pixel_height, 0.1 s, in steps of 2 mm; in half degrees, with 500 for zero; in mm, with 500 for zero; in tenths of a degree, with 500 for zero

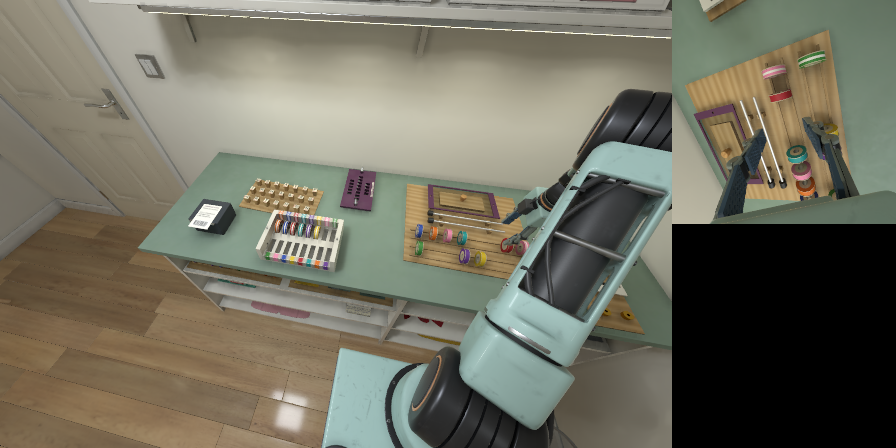R 570 629 480, 5 97 24, -21 24 -95, 66. Base. Camera 1563, 0 78 63, 100 0 0

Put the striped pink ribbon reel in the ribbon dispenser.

R522233460500501500500 B500500500
